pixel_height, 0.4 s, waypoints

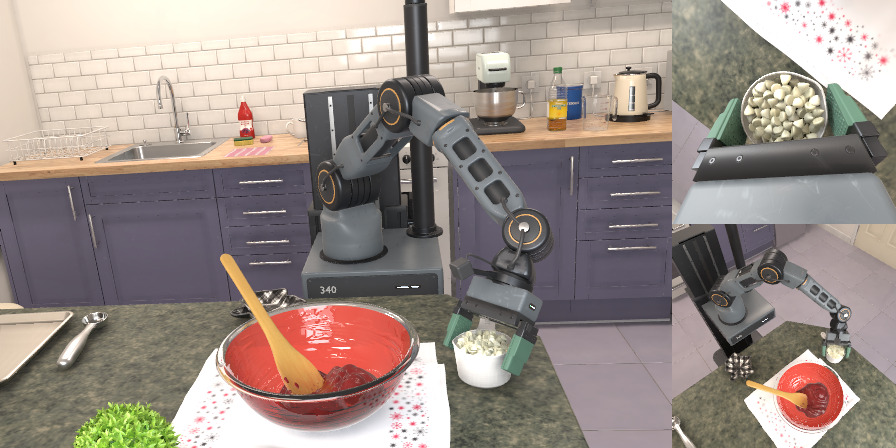R 178 468 831, -47 79 -40, -65 0 76, 94. Camera 508, -2 29 96, 100 8 0

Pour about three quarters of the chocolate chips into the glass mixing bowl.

R482352040500500500496
